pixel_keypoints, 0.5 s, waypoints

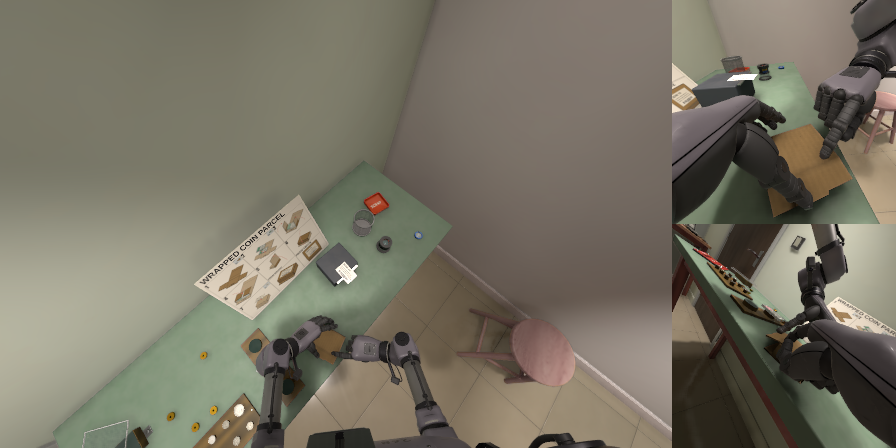R 49 473 849, -45 33 83, -89 -26 -38, 0, tips 33 78 94, 27 111 121, 5 40 64, -11 38 58, -27 36 55. L -40 426 838, 49 51 71, -50 83 -25, 96, tips 17 13 123, 26 -106 124, 5 -107 125, -16 -107 122, -40 -102 103. Base. Camera 1834, 0 -41 -91

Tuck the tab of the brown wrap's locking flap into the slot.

R530694503514687504510686504t500499500i498485505m500500500r500500500l500500500 L472661518481691518497647517t497499500i500500500m500500500r500500500l500500500 B500500500
